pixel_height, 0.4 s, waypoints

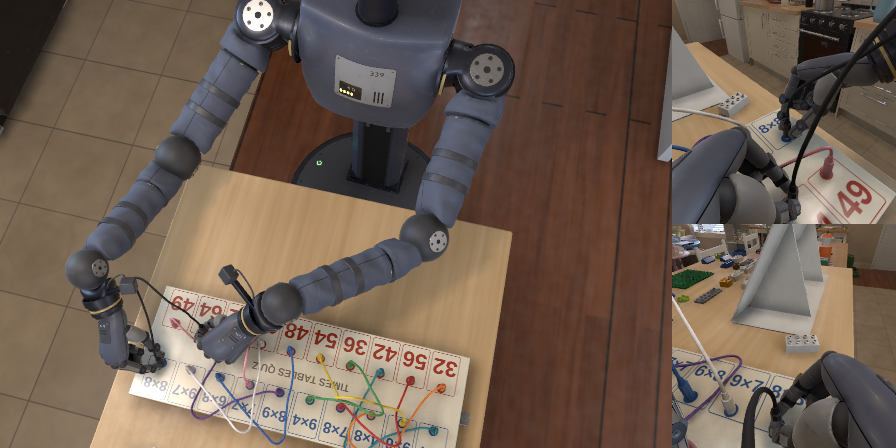R -358 1231 217, 56 82 -14, -24 -1 -97, 0, tips 14 37 124, 16 58 125, 7 45 63, -10 43 56, -22 42 51. L -272 1230 273, -48 81 34, 59 1 81, 0, tips 14 -36 125, 16 -56 126, 7 -45 63, -10 -44 55, -22 -42 51. Base. Camera 1291, -1 93 37, 100 1 0

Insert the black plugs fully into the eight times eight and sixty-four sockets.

R156359059500500500500t501505499i501494498m500500500r500500500l500500500 L204329059500500500500t502485494i503514494m500500501r500500502l501500501 B500500500
